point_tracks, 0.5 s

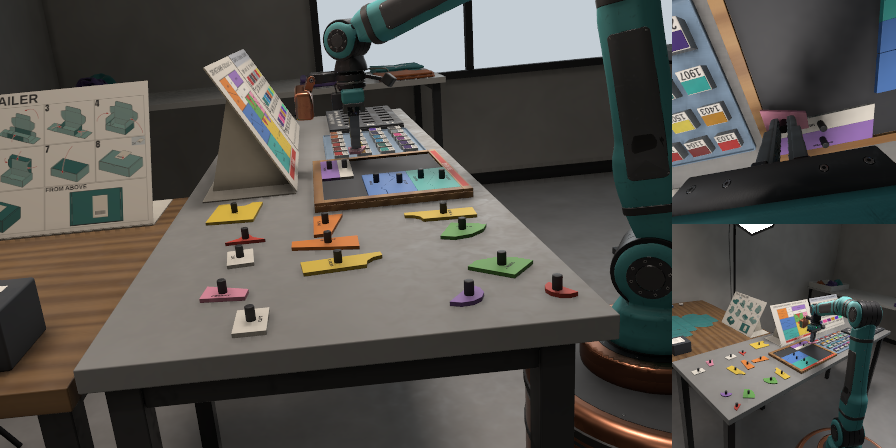R 44 -183 1485, 9 95 29, 3 29 -96, 11. Camera 331, -9 -95 -30
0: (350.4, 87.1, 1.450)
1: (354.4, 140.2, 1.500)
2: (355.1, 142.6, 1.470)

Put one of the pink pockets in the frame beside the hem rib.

0: (351.4, 95.6, 1.457)
1: (355.3, 148.3, 1.505)
2: (356.0, 150.6, 1.479)
